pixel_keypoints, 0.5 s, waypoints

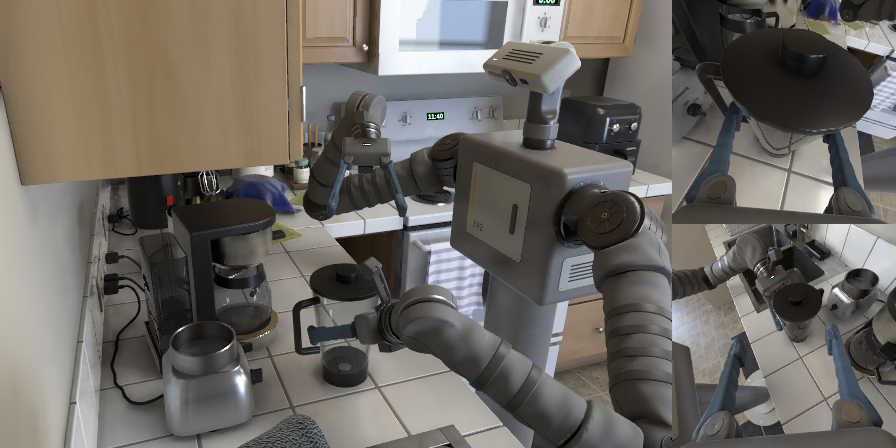R 61 -30 1076, -2 86 -50, -100 -2 1, 124. L 22 182 990, -44 19 88, 86 -18 47, 124. Camera 1559, 1 -93 -37

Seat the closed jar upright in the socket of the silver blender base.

R529402500568476500492475500 L545634494538627489482652501
